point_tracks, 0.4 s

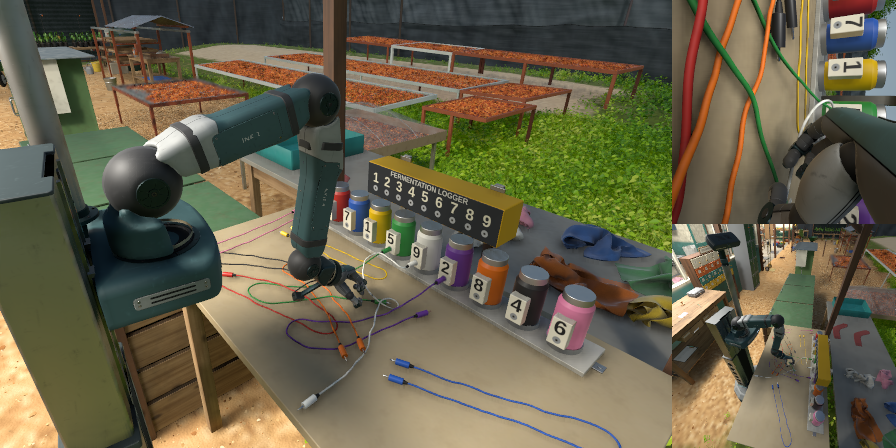R 74 198 1073, 64 73 23, 21 -46 86, 11, tips 17 28 106, 18 64 107, 6 44 74. Base. Camera 1540, 0 -89 -46
0: (333.9, 265.8, 1.046)
1: (362.2, 301.8, 1.060)
2: (364.0, 294.6, 1.086)
3: (0.017, 0.028, 0.106)
4: (0.018, 0.064, 0.107)
5: (0.006, 0.044, 0.074)
base: (0.000, 0.000, 0.000)

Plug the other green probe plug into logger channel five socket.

0: (341.8, 270.5, 1.052)
1: (369.5, 306.9, 1.064)
2: (371.5, 299.4, 1.091)
4: (0.017, 0.066, 0.107)
5: (0.006, 0.044, 0.075)
